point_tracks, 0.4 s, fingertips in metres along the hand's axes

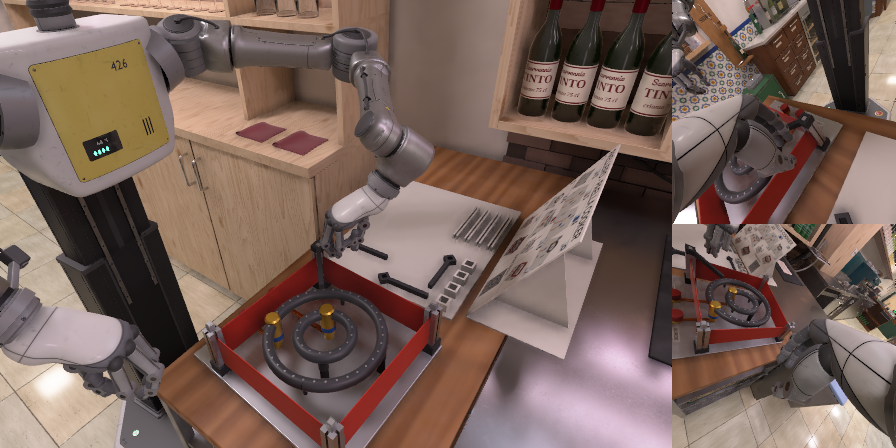R -269 204 524, 5 82 57, 100 -6 0, 32, tips 15 27 134, 26 76 135, 7 75 135, -11 43 71. L 20 47 848, -1 79 62, 93 -21 29, 22, tips 15 -31 134, 26 -69 136, 7 -70 136, -11 -43 71. Base. Camera 676, -5 -82 -58
0: (86.7, 318.9, 0.456)
1: (103.6, 384.7, 0.524)
2: (144.6, 382.2, 0.524)
3 thumb: (0.015, 0.027, 0.134)
4 index: (0.026, 0.076, 0.135)
5 middle: (0.007, 0.075, 0.135)
6 ring: (-0.011, 0.043, 0.071)
10: (346.2, 198.0, 0.773)
11: (353.9, 243.6, 0.854)
12: (335.0, 248.3, 0.842)
13 thumb: (0.015, -0.031, 0.134)
14 index: (0.026, -0.069, 0.136)
15 middle: (0.007, -0.070, 0.136)
16 ring: (-0.011, -0.043, 0.071)
base: (0.000, 0.000, 0.000)

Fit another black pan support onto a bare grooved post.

0: (87.5, 318.6, 0.456)
1: (104.0, 384.4, 0.525)
2: (145.4, 382.0, 0.524)
3 thumb: (0.014, 0.026, 0.134)
4 index: (0.026, 0.076, 0.136)
5 middle: (0.007, 0.076, 0.136)
6 ring: (-0.011, 0.044, 0.071)
10: (389.9, 217.2, 0.826)
11: (393.3, 257.8, 0.908)
12: (381.4, 267.4, 0.883)
13 thumb: (0.015, -0.032, 0.134)
16 ring: (-0.011, -0.044, 0.071)
